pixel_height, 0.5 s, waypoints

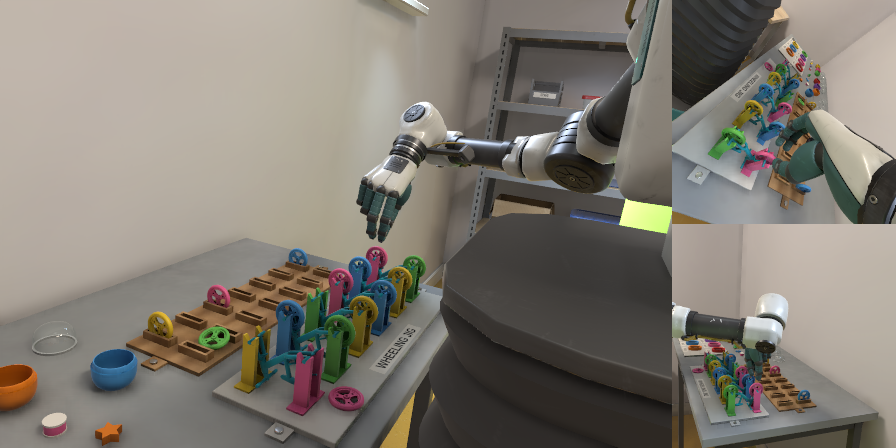R 106 243 872, -16 99 0, -45 -7 -89, 18, tips 15 30 124, 24 63 125, 6 63 126, -10 40 66, -21 40 59. Base. Camera 359, 3 26 96, 100 -10 0

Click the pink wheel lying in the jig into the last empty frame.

R380231115500500500551t501458499i493543499m500481450r500500500l500500500 B500500500
